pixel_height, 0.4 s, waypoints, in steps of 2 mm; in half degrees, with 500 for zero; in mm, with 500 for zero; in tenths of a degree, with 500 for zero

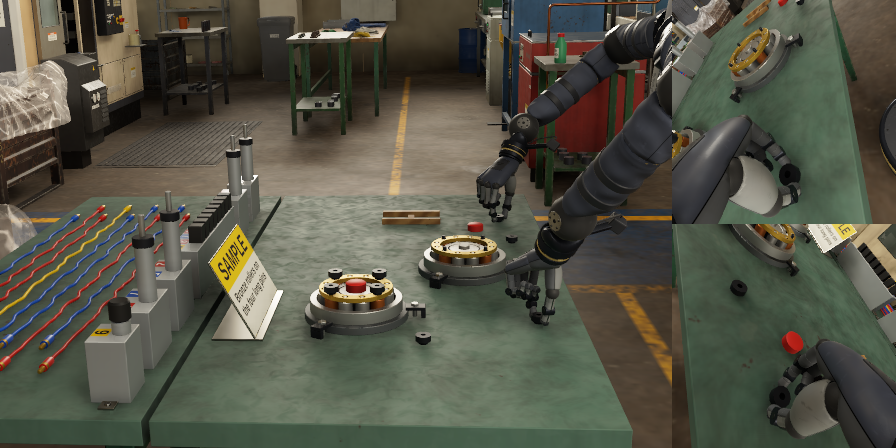R 376 568 2091, 0 100 0, -75 0 -66, 11, tips 15 29 125, 16 66 126, 6 43 74, -10 40 66, -21 39 60. L 330 568 1445, 0 100 -1, 37 -1 -93, 11, tips 15 -27 125, 15 -62 126, 7 -44 74, -10 -40 66, -21 -39 59. Base. Camera 1435, -1 27 96, 100 3 0

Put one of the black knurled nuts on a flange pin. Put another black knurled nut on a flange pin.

R498213435500500500489t501513496i502487496m500500496r500500496l501500497 L537310435500500500489t503476492i504522491m500500495r500500496l501499495 B500500500
